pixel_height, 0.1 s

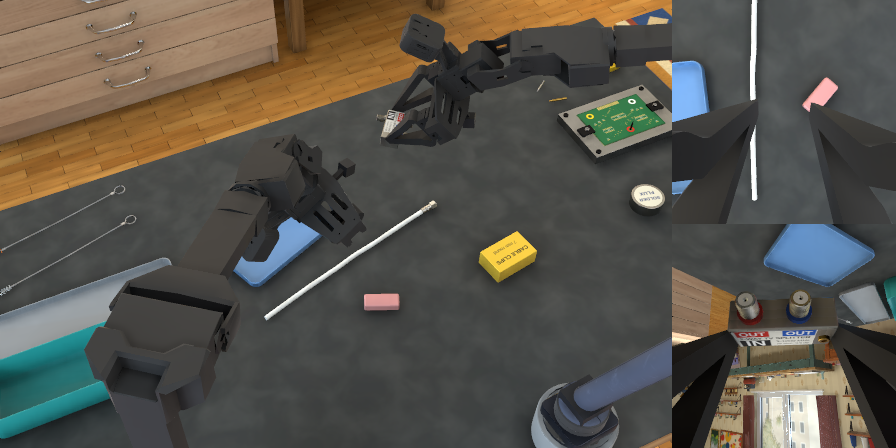R 52 799 830, -73 67 14, -19 1 -98, 54. L -22 858 698, 33 91 24, 59 -1 -80, 30. Camera 1007, -3 77 63, 100 4 0

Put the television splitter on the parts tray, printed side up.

R368138182500500500490 L318240162500500500499
